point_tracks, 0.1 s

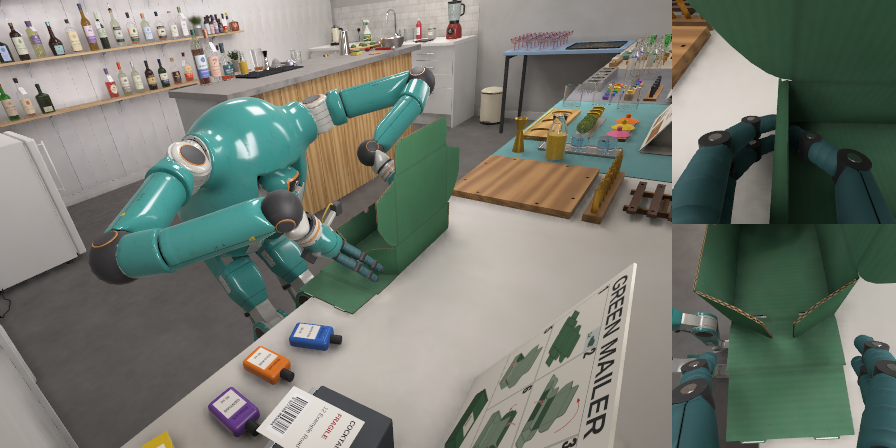R 22 79 851, 48 43 76, 76 24 -61, 126, tips 0 -77 144, 12 77 145, -12 77 145. L 255 -29 1034, 69 70 -19, -64 46 -62, 5, tips 0 10 143, 12 -12 146, -12 -11 145. Base. Camera 1326, -11 -88 -47
0: (316.1, 237.5, 0.759)
1: (320.2, 250.6, 0.895)
2: (373.2, 270.9, 0.806)
3: (0.000, -0.077, 0.144)
4: (0.012, 0.077, 0.145)
5: (-0.012, 0.077, 0.145)
10: (399.9, 180.6, 1.057)
11: (430.9, 214.1, 1.027)
12: (435.5, 209.9, 1.042)
13: (0.000, 0.010, 0.143)
14: (0.012, -0.012, 0.146)
15: (-0.012, -0.011, 0.145)
base: (0.000, 0.000, 0.000)

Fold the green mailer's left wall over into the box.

0: (316.6, 237.8, 0.759)
1: (320.6, 250.8, 0.895)
2: (373.6, 271.2, 0.806)
3: (0.000, -0.075, 0.145)
4: (0.012, 0.075, 0.146)
5: (-0.012, 0.074, 0.147)
10: (399.8, 184.1, 1.063)
11: (431.5, 216.9, 1.033)
12: (435.3, 213.3, 1.046)
13: (0.000, 0.003, 0.140)
14: (0.012, -0.003, 0.142)
15: (-0.012, -0.004, 0.143)
